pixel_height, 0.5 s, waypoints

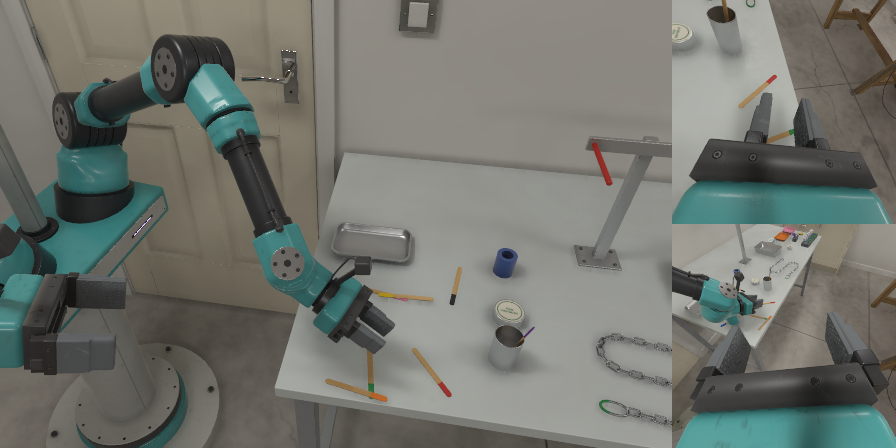R -244 438 351, 95 26 19, 25 -23 -94, 94. L 73 702 531, 80 42 -42, -46 -1 -89, 30. Camera 807, 0 65 76, 100 0 0

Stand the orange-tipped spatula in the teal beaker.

R108319369 L328356072520487541500
